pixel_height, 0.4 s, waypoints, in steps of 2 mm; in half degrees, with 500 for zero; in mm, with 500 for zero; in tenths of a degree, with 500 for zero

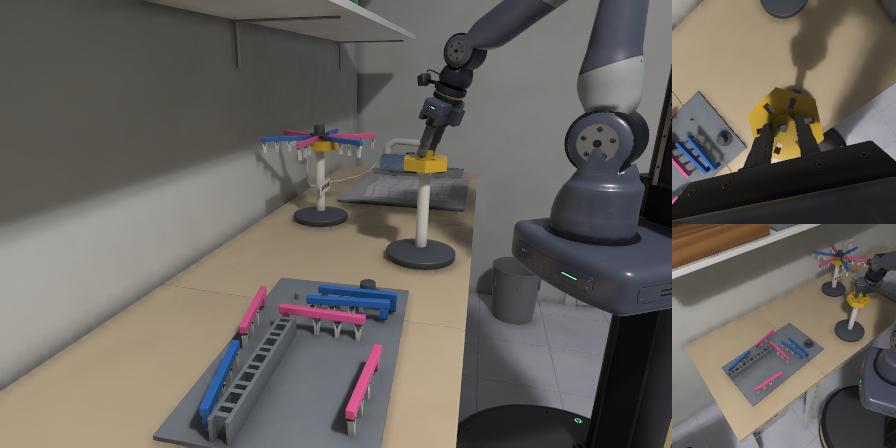R 209 171 1065, -26 94 21, 62 0 79, 31. Base. Camera 1178, 0 31 95, 100 0 0

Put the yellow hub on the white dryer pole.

R426150503500500500469 B500500500
